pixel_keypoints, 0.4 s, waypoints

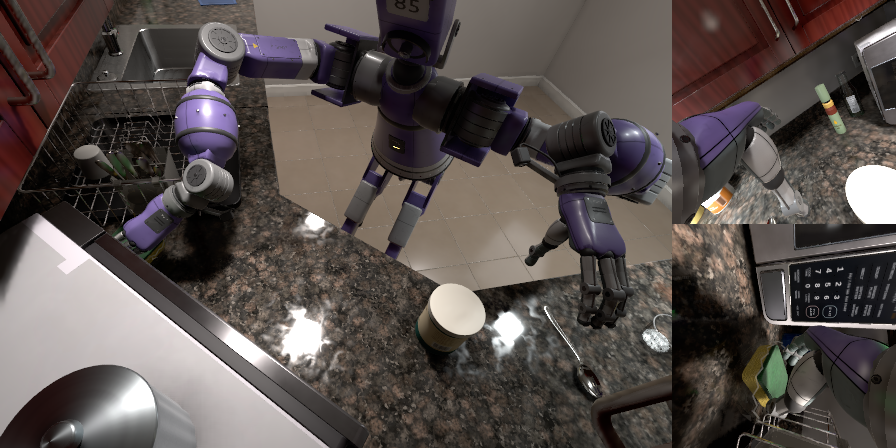R -418 29 704, -75 13 65, -39 70 -60, 68, tips 15 6 124, 21 90 125, 4 88 125, -13 88 121. L 320 93 490, -15 88 44, -2 -45 89, 96, tips 15 21 118, 21 -114 119, 4 -116 120, -12 -116 117. Camera 667, 7 -62 -78

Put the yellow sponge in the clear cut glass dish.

R346491442336479453302530443t500498500i499499500m500502500r500502500 L757484500696561496743632505t500500500i500499500m500500500r500501500
